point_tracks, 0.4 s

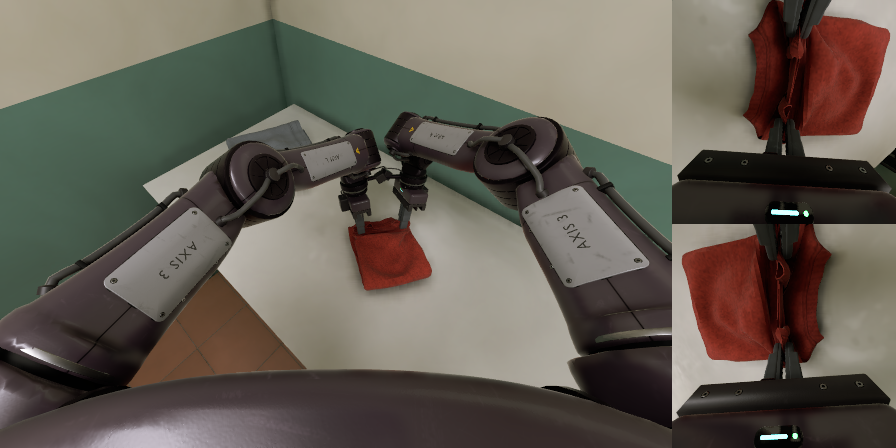R 192 -3 735, -4 83 56, -18 -56 81, 4. L 70 12 725, 17 80 58, 18 56 -81, 4. Base. Head 0 54. Camera 635, 0 -58 -82
0: (410.1, 184.2, 0.668)
1: (403.2, 224.4, 0.725)
2: (400.0, 219.8, 0.745)
10: (354.2, 190.5, 0.655)
11: (360.6, 229.6, 0.715)
12: (358.4, 224.8, 0.735)
base: (0.000, 0.000, 0.000)
head: (0.000, 0.949)

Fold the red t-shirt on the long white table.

0: (409.7, 185.3, 0.670)
1: (403.6, 226.4, 0.723)
2: (398.4, 218.8, 0.754)
10: (353.8, 191.1, 0.658)
11: (360.2, 230.0, 0.719)
12: (357.7, 224.1, 0.741)
head: (0.000, 0.947)
